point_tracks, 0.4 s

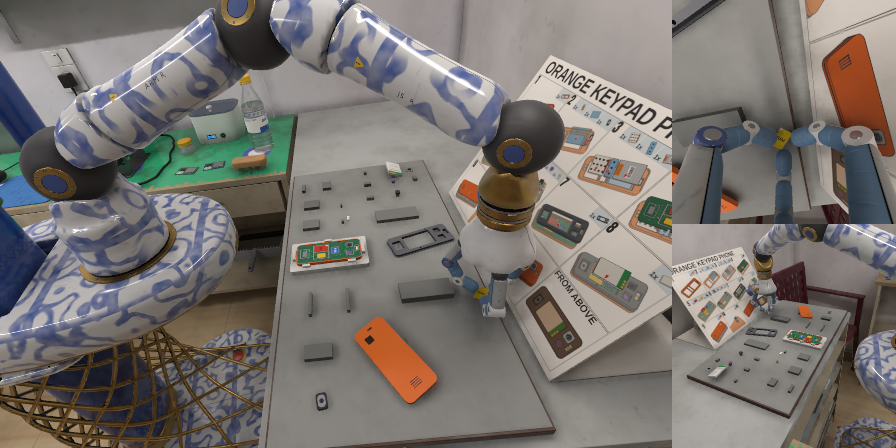R 219 106 504, 12 77 63, 77 33 -55, 18, tips 0 -17 132, 15 9 132, -15 8 132. Base. Camera 453, -12 -77 -63
0: (497.1, 233.8, 0.428)
1: (470.1, 288.8, 0.514)
2: (496.1, 300.3, 0.493)
3: (0.000, -0.017, 0.132)
4: (0.015, 0.009, 0.132)
5: (-0.015, 0.008, 0.132)
base: (0.000, 0.000, 0.000)

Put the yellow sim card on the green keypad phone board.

0: (484.4, 220.0, 0.423)
1: (460.4, 277.9, 0.509)
2: (483.9, 289.0, 0.488)
3: (0.000, -0.016, 0.131)
4: (0.013, 0.008, 0.131)
5: (-0.013, 0.008, 0.131)
